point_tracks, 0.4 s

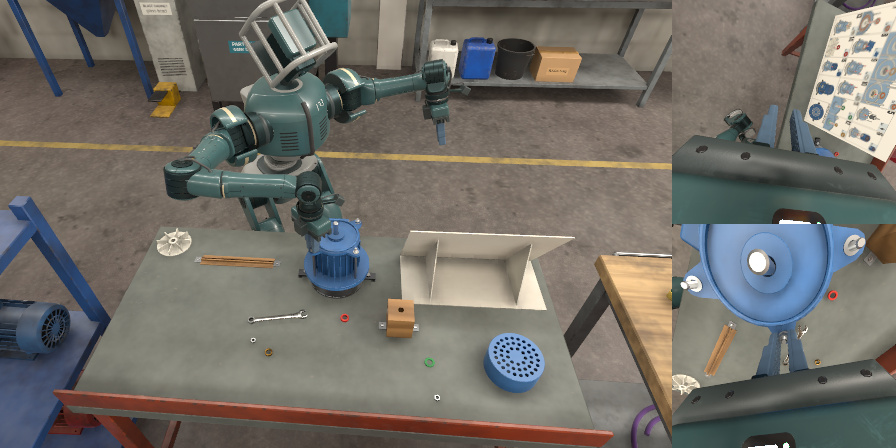R -64 61 1202, 1 72 69, 67 51 -54, 12. L 326 -262 1347, 22 81 54, -6 56 -82, 19. Base. Camera 1839, -1 -72 -69
0: (309.5, 213.0, 1.119)
1: (308.1, 242.0, 1.211)
2: (315.5, 248.2, 1.193)
10: (436.8, 100.7, 1.282)
11: (441.3, 140.7, 1.331)
12: (439.6, 135.6, 1.363)
base: (0.000, 0.000, 0.000)

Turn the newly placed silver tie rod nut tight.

0: (309.1, 212.6, 1.119)
1: (312.0, 242.3, 1.208)
2: (310.9, 247.6, 1.194)
10: (436.7, 100.6, 1.282)
11: (441.3, 140.7, 1.331)
12: (439.5, 135.6, 1.363)
